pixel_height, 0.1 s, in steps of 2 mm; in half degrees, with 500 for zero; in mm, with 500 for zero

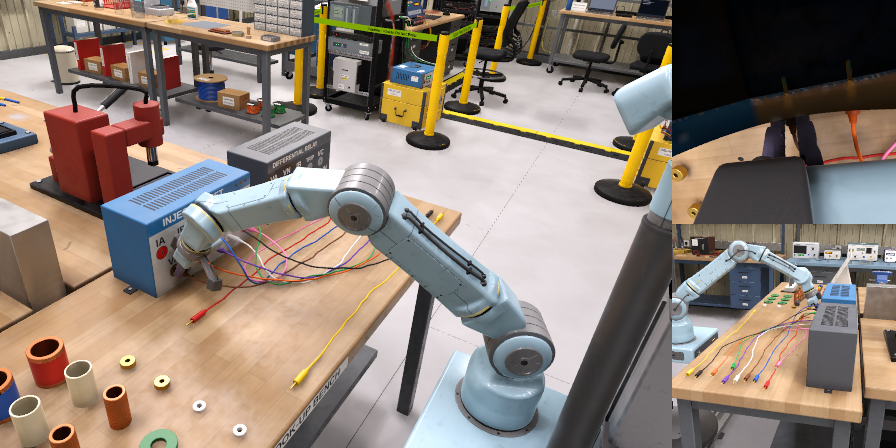R -301 662 909, -43 87 25, 51 0 86, 11. Camera 1596, 3 50 87, 100 -6 0

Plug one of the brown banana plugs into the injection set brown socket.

R176268467501499501489
